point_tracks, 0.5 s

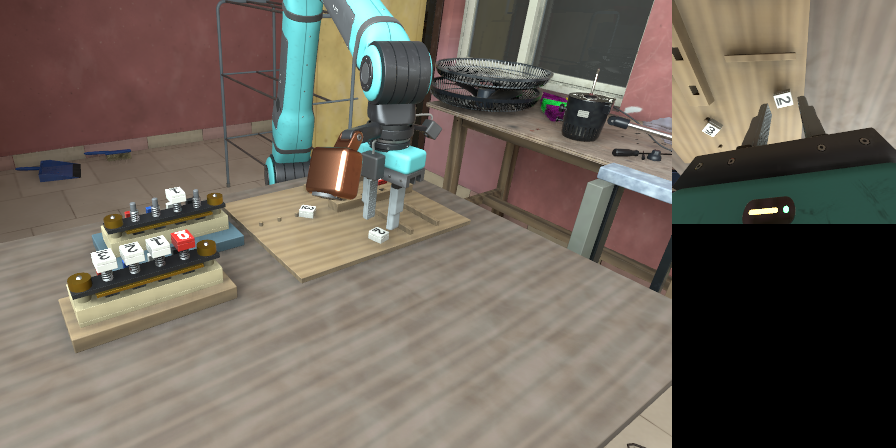R 72 -13 781, -5 88 47, 72 36 -59, 38. Camera 402, 5 -88 -47
0: (387.3, 143.3, 0.724)
1: (366.2, 208.8, 0.798)
2: (394.3, 221.3, 0.764)

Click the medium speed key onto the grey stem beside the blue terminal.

0: (386.1, 151.0, 0.730)
1: (365.4, 215.4, 0.803)
2: (393.5, 227.9, 0.769)
